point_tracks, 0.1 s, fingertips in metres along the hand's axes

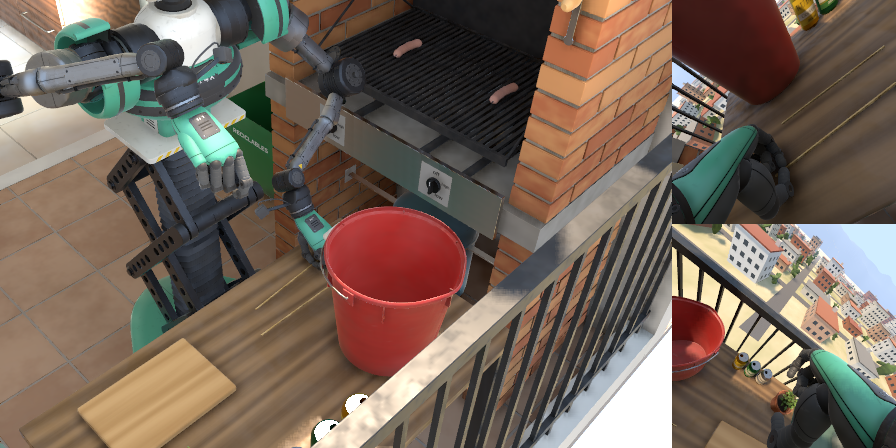R -180 -58 1191, -3 74 67, 72 48 -50, 34, tips 15 13 110, 16 81 111, 6 43 74, -10 40 66, -22 39 60. L -53 100 1813, -3 75 66, -72 -47 51, 0, tips 17 -40 106, 19 -54 107, 6 -43 74, -10 -40 66, -21 -39 59. Camera 2017, 3 -75 -66
0: (216.4, 124.1, 1.110)
1: (211.7, 179.1, 1.204)
2: (233.1, 194.4, 1.177)
3 thumb: (0.015, 0.013, 0.110)
4 index: (0.016, 0.081, 0.111)
5 middle: (0.006, 0.043, 0.074)
6 ring: (-0.010, 0.040, 0.066)
7 little: (-0.022, 0.039, 0.060)
10: (313.7, 227.4, 1.734)
11: (310.4, 262.4, 1.818)
12: (316.1, 266.5, 1.808)
13 thumb: (0.017, -0.040, 0.106)
14 index: (0.019, -0.054, 0.107)
15 middle: (0.006, -0.043, 0.074)
16 ring: (-0.010, -0.040, 0.066)
17 little: (-0.021, -0.039, 0.059)

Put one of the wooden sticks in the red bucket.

0: (216.7, 124.2, 1.110)
1: (211.9, 179.2, 1.204)
2: (233.4, 194.6, 1.177)
3 thumb: (0.016, 0.013, 0.110)
4 index: (0.015, 0.081, 0.110)
5 middle: (0.006, 0.044, 0.075)
7 little: (-0.021, 0.039, 0.059)
10: (313.6, 227.5, 1.736)
11: (310.2, 262.1, 1.820)
12: (315.9, 266.3, 1.810)
13 thumb: (0.018, -0.042, 0.105)
14 index: (0.020, -0.051, 0.106)
15 middle: (0.006, -0.043, 0.072)
16 ring: (-0.010, -0.040, 0.063)
17 little: (-0.021, -0.039, 0.056)
